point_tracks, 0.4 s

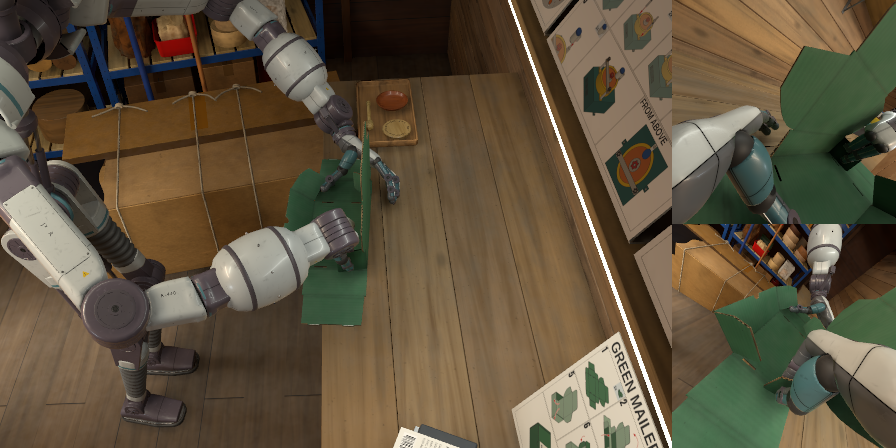R 29 88 1623, 25 67 70, -1 -72 69, 0, tips 21 47 152, 25 63 154, 9 56 75. L 57 -76 1782, -20 96 -21, -97 -15 21, 119, tips 22 32 141, 30 -148 142, 6 -148 143. Base. Camera 1278, -5 -68 -73
0: (334.6, 226.7, 1.539)
1: (347.5, 263.3, 1.616)
2: (347.3, 256.9, 1.630)
3: (0.021, 0.047, 0.152)
4: (0.025, 0.063, 0.154)
5: (0.009, 0.056, 0.075)
10: (365.4, 150.9, 1.807)
11: (331.1, 190.1, 1.796)
12: (382.9, 197.7, 1.767)
13: (0.022, 0.032, 0.141)
14: (0.030, -0.148, 0.142)
15: (0.006, -0.148, 0.143)
base: (0.000, 0.000, 0.000)

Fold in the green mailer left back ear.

0: (337.5, 234.0, 1.554)
1: (348.9, 270.2, 1.632)
2: (348.7, 263.8, 1.646)
3: (0.026, 0.079, 0.138)
4: (0.032, 0.032, 0.138)
5: (0.009, 0.055, 0.079)
10: (366.3, 147.4, 1.818)
11: (332.5, 186.5, 1.806)
12: (384.1, 193.7, 1.778)
13: (0.021, 0.031, 0.141)
